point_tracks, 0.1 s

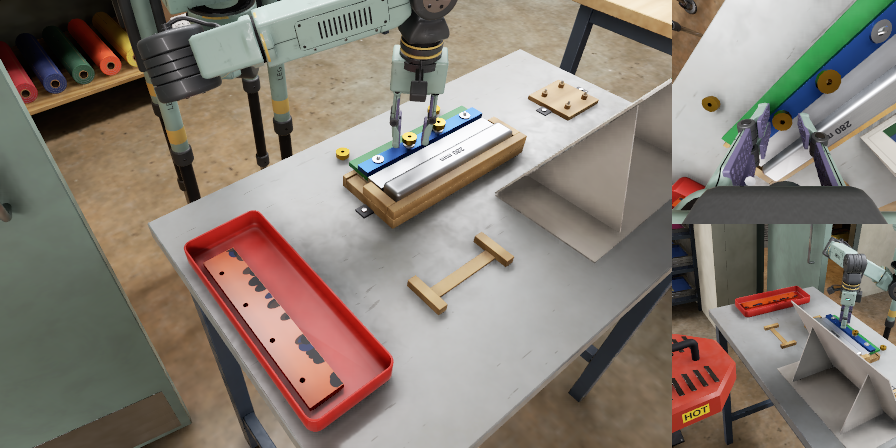R 130 -157 879, 1 69 73, 99 8 -10, 36. Base. Camera 603, -1 -69 -73
0: (417.7, 68.7, 0.791)
1: (394.1, 130.8, 0.881)
2: (426.7, 133.0, 0.876)
base: (0.000, 0.000, 0.000)

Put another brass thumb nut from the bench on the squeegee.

0: (417.8, 68.2, 0.791)
1: (394.2, 130.4, 0.881)
2: (426.8, 132.5, 0.875)
